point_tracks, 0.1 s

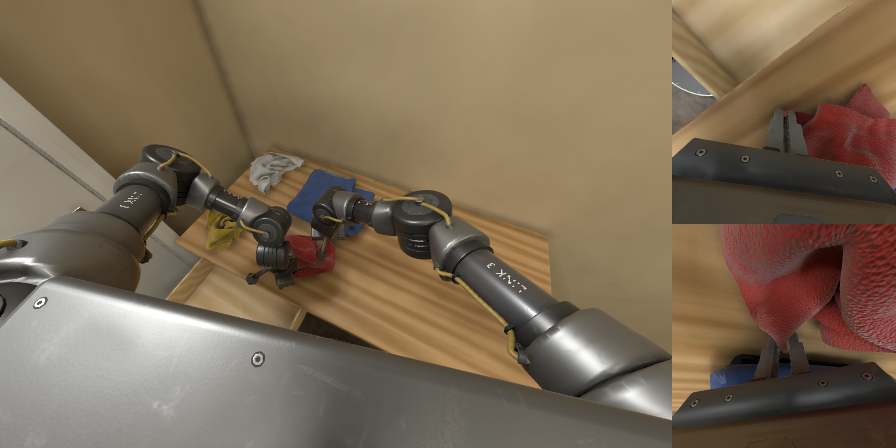R -25 54 832, 0 28 96, -100 1 -1, 15. L -161 177 748, -2 49 87, -32 -83 46, 4. Base. Head 12 56. Camera 1535, 0 -56 -83
0: (327.3, 229.4, 0.717)
1: (332.9, 237.4, 0.833)
2: (323.5, 237.5, 0.832)
10: (279.9, 264.1, 0.644)
11: (285.9, 272.7, 0.754)
12: (287.5, 279.5, 0.743)
base: (0.000, 0.000, 0.000)
head: (0.209, 0.979)

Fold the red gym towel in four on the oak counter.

0: (327.0, 229.3, 0.719)
1: (332.0, 237.4, 0.835)
2: (324.1, 237.4, 0.834)
10: (280.0, 264.0, 0.645)
11: (286.1, 273.3, 0.754)
12: (287.4, 278.9, 0.745)
head: (0.211, 0.976)
